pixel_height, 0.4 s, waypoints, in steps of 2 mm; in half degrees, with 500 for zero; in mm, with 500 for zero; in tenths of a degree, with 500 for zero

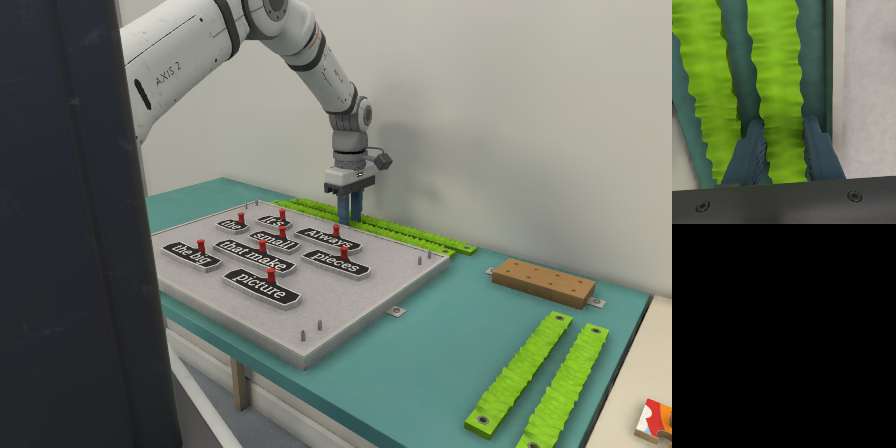R 28 366 960, 0 100 0, -64 0 -77, 29. Base. Camera 1183, 0 36 93, 100 0 0

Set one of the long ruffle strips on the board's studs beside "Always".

R341205429500500500495 B501500500
